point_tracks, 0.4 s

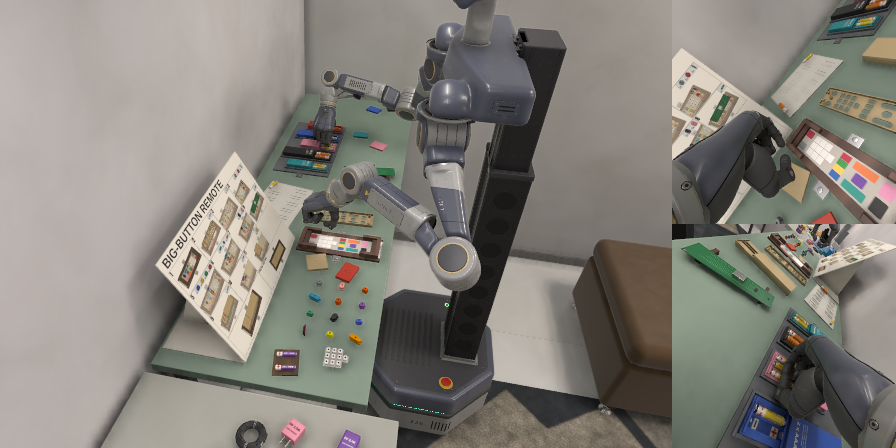R -29 -289 1778, -4 78 63, -18 61 -77, 0, tips 18 40 104, 20 51 106, 7 43 69, -10 40 61, -21 40 55. L -40 5 1290, -3 78 63, 83 37 -42, 4, tips 17 -33 106, 18 -61 108, 7 -43 74, -10 -40 66, -22 -39 59. Base. Camera 915, 3 -77 -63
0: (328.0, 114.6, 1.703)
1: (327.6, 143.2, 1.786)
2: (326.5, 145.8, 1.771)
3: (0.018, 0.040, 0.104)
4: (0.020, 0.051, 0.106)
5: (0.007, 0.043, 0.069)
6: (-0.010, 0.040, 0.061)
7: (-0.021, 0.040, 0.055)
10: (320.9, 188.0, 1.215)
11: (323.9, 226.5, 1.285)
12: (316.5, 223.2, 1.295)
13: (0.017, -0.033, 0.106)
14: (0.018, -0.061, 0.108)
15: (0.007, -0.043, 0.074)
16: (-0.010, -0.040, 0.066)
17: (-0.022, -0.039, 0.059)
base: (0.000, 0.000, 0.000)

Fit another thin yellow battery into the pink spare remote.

0: (327.8, 111.7, 1.697)
1: (327.7, 140.3, 1.781)
2: (326.6, 143.2, 1.764)
3: (0.018, 0.033, 0.107)
4: (0.019, 0.061, 0.108)
5: (0.007, 0.043, 0.073)
6: (-0.010, 0.040, 0.063)
7: (-0.021, 0.040, 0.057)
10: (320.4, 187.6, 1.216)
11: (323.5, 226.2, 1.287)
12: (316.1, 222.8, 1.297)
13: (0.017, -0.034, 0.106)
14: (0.018, -0.060, 0.108)
17: (-0.021, -0.039, 0.058)
